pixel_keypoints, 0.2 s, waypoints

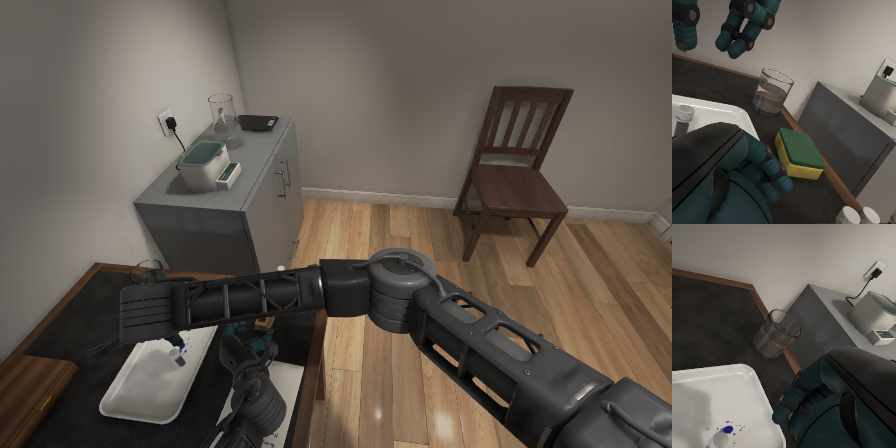R -321 213 610, 1 74 67, -54 -56 63, 36, tips 15 22 124, 23 72 125, 6 72 125, -10 40 66. L -191 248 716, 19 -13 97, 97 15 -17, 54, tips 15 -12 124, 24 -81 125, 7 -81 125, -10 -40 67. Base. Camera 731, 0 -74 -67

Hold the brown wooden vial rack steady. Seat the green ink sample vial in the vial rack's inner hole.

R305621525333690520327653524t500500500i500500500m500501500r500500500 L391698500434662499403651501t500500500i500500500m500500500r500500500 B500500500
